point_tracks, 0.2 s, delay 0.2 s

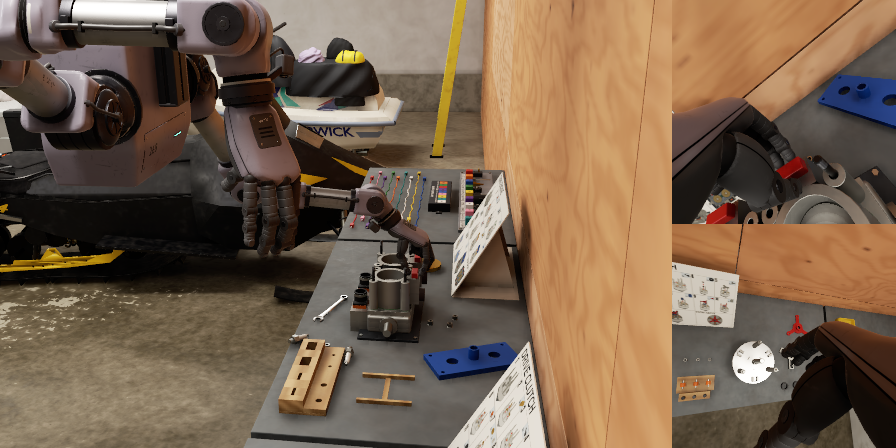R -100 -14 951, -33 75 57, 62 63 -46, 96, tips 15 -12 123, 26 105 124, 5 106 125, -16 106 122, -40 102 103. L 208 121 2002, 8 94 34, -99 3 16, 19, tips 15 -28 125, 22 -62 126, 5 -63 125, -12 -43 56, -28 -40 51. Base. Camera 1753, -2 -94 -33
0: (282.6, 132.6, 0.882)
1: (228.0, 183.0, 0.978)
2: (281.8, 241.4, 0.925)
3: (0.015, -0.012, 0.123)
4: (0.026, 0.105, 0.124)
5: (0.005, 0.106, 0.125)
6: (-0.016, 0.106, 0.122)
7: (-0.040, 0.102, 0.103)
10: (412.4, 226.3, 1.961)
11: (406.9, 269.4, 2.005)
12: (422.0, 269.2, 1.999)
13: (0.015, -0.028, 0.125)
14: (0.022, -0.062, 0.126)
15: (0.005, -0.063, 0.125)
16: (-0.012, -0.043, 0.056)
17: (-0.028, -0.040, 0.051)
base: (0.000, 0.000, 0.000)

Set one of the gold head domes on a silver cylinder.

0: (282.5, 132.7, 0.882)
1: (228.0, 183.1, 0.978)
2: (281.7, 241.5, 0.925)
10: (412.3, 222.8, 1.958)
11: (405.0, 266.1, 2.002)
12: (423.8, 265.8, 1.995)
13: (0.015, -0.025, 0.124)
14: (0.023, -0.068, 0.125)
15: (0.005, -0.067, 0.125)
16: (-0.011, -0.041, 0.066)
17: (-0.027, -0.038, 0.059)
